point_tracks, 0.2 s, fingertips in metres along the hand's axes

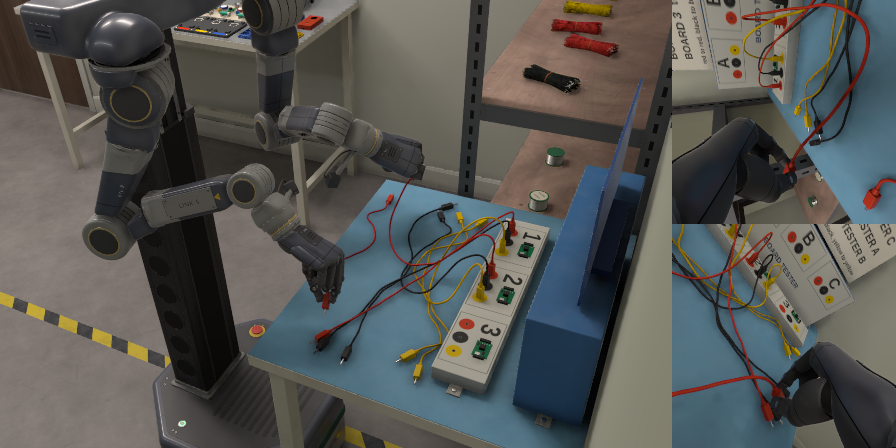R -18 128 1218, 7 93 37, 94 6 -34, 0, tips 15 36 125, 16 58 126, 7 45 63, -10 43 56, -22 42 50. L 166 -109 1470, 41 16 90, -83 -35 44, 0, tips 16 -37 124, 16 -59 126, 7 -46 63, -10 -43 56, -22 -42 51. Base. Camera 896, -5 -80 -59
0: (319.2, 232.4, 1.174)
1: (319.4, 293.9, 1.222)
2: (330.1, 295.0, 1.215)
3 thumb: (0.015, 0.036, 0.125)
4 index: (0.016, 0.058, 0.126)
5 middle: (0.007, 0.045, 0.063)
6 ring: (-0.010, 0.043, 0.056)
7 little: (-0.022, 0.042, 0.050)
10: (393.5, 158.9, 1.362)
11: (407.9, 171.0, 1.475)
12: (416.1, 173.9, 1.466)
13 thumb: (0.016, -0.037, 0.124)
14 index: (0.016, -0.059, 0.126)
15 middle: (0.007, -0.046, 0.063)
16 ring: (-0.010, -0.043, 0.056)
17 little: (-0.022, -0.042, 0.051)
base: (0.000, 0.000, 0.000)

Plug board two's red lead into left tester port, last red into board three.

0: (331.0, 236.0, 1.158)
1: (333.8, 294.4, 1.216)
2: (344.3, 295.7, 1.209)
3 thumb: (0.016, 0.046, 0.122)
4 index: (0.018, 0.048, 0.123)
10: (400.8, 157.0, 1.350)
11: (420.3, 170.1, 1.457)
12: (427.8, 173.9, 1.447)
13 thumb: (0.018, -0.056, 0.118)
14 index: (0.019, -0.041, 0.119)
17 little: (-0.021, -0.042, 0.051)
